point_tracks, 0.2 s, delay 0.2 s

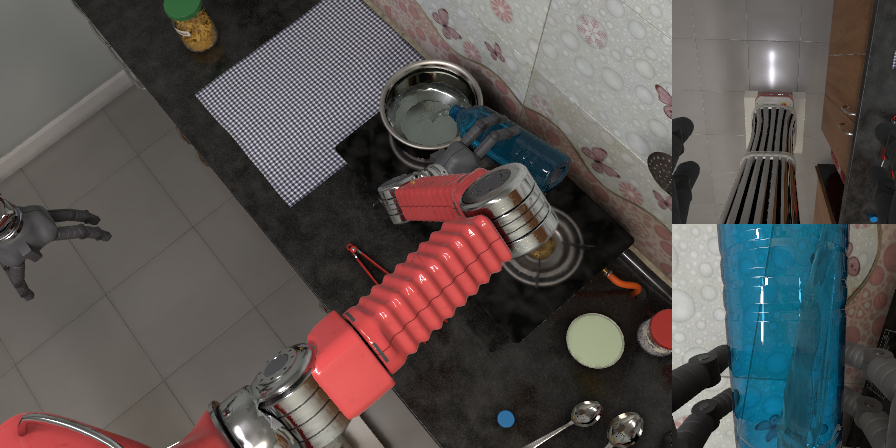R 316 -153 1254, 83 -46 31, 6 63 77, 73, tips 19 -42 146, 18 47 147, -18 46 147, -18 -42 147. L -437 51 1057, 13 34 93, 77 -62 12, 126, tips 18 74 147, 18 -74 147, -18 -74 147, -18 74 147. Camera 1454, -13 -34 -93
0: (452.9, 169.5, 1.218)
1: (506.1, 123.4, 1.218)
2: (499.4, 159.2, 1.291)
3: (0.019, -0.042, 0.146)
4: (0.018, 0.047, 0.147)
5: (-0.018, 0.046, 0.147)
6: (-0.018, -0.042, 0.147)
10: (15.8, 230.5, 0.946)
11: (97.0, 226.7, 1.066)
12: (21.2, 284.5, 1.049)
13: (0.018, 0.074, 0.147)
14: (0.018, -0.074, 0.147)
15: (-0.018, -0.074, 0.147)
16: (-0.018, 0.074, 0.147)

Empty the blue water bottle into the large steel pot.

0: (452.1, 168.4, 1.216)
1: (504.6, 125.1, 1.223)
2: (500.0, 156.0, 1.282)
3: (0.019, -0.024, 0.144)
4: (0.018, 0.016, 0.142)
5: (-0.018, 0.015, 0.142)
6: (-0.018, -0.015, 0.142)
10: (15.6, 230.8, 0.945)
11: (96.8, 226.9, 1.066)
12: (21.0, 284.7, 1.049)
